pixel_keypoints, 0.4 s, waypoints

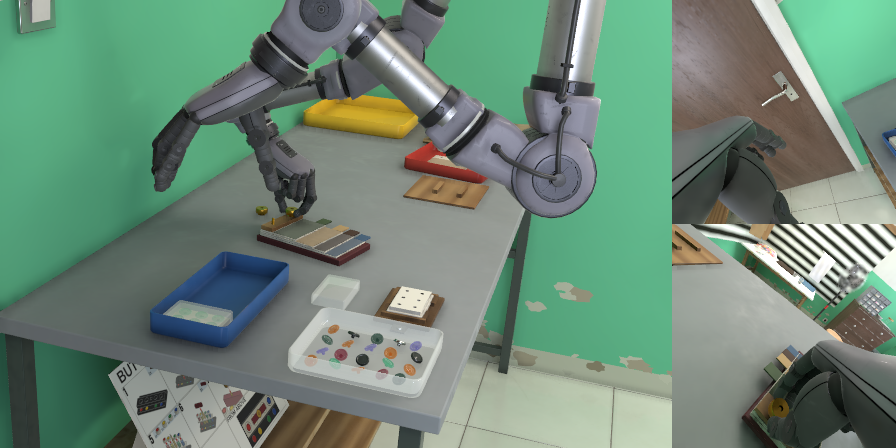R -83 -32 1709, -7 93 35, 94 18 -30, 17, tips 15 29 124, 22 62 126, 5 61 125, -11 40 64, -27 38 58. L -129 -51 990, -6 93 35, 100 6 3, 96, tips 15 12 123, 26 -105 124, 5 -106 125, -16 -106 122, -40 -102 103. Base. Camera 626, 6 -93 -35

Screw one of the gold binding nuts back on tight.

R459384500452472501460477499t501515496i499490497m500493497r500500496l500500497 L386270500 B500500500
